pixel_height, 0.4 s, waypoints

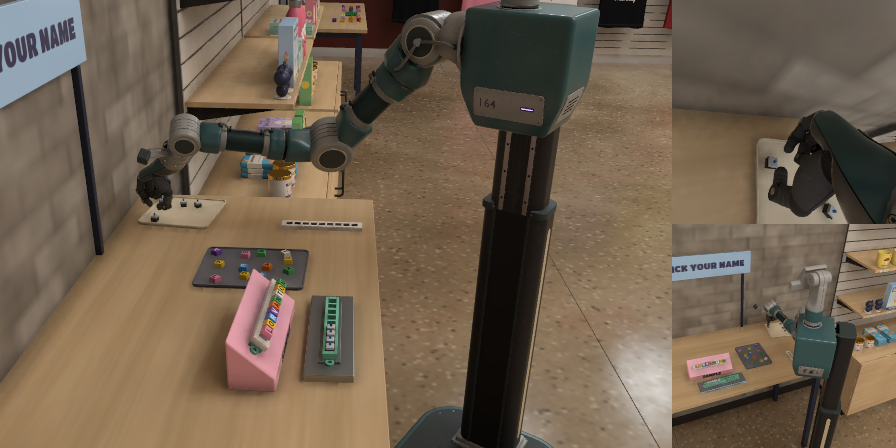R -409 645 1514, 1 100 0, -80 1 59, 10, tips 18 29 107, 17 65 108, 6 43 74, -10 40 66, -21 39 60. Base. Camera 678, 1 41 91, 100 -2 0

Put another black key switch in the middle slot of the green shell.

R154209029501501501501t500500500i500499500m500501499r500500499l500501500 B500500500
